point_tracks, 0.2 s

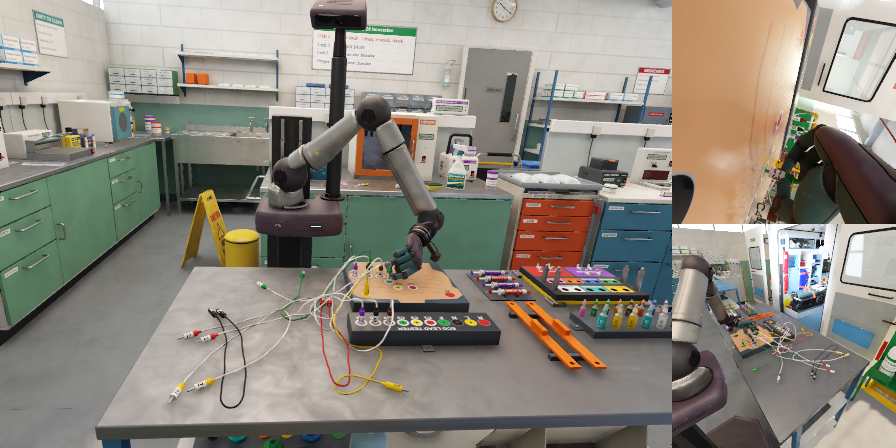R 136 135 1079, -87 49 -8, 26 29 -92, 0, tips 17 36 106, 19 56 108, 6 45 63, -10 43 56, -22 42 51. Base. Camera 506, 5 -95 -30
0: (424.1, 251.3, 1.089)
1: (384.6, 272.1, 1.088)
2: (387.3, 275.1, 1.070)
3: (0.017, 0.036, 0.106)
4: (0.019, 0.056, 0.108)
5: (0.006, 0.045, 0.063)
6: (-0.010, 0.043, 0.056)
7: (-0.022, 0.042, 0.051)
base: (0.000, 0.000, 0.000)

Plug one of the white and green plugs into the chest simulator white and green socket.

0: (423.1, 252.6, 1.092)
1: (384.3, 274.7, 1.093)
2: (387.1, 277.8, 1.075)
3: (0.021, 0.059, 0.090)
4: (0.024, 0.034, 0.090)
6: (-0.011, 0.043, 0.056)
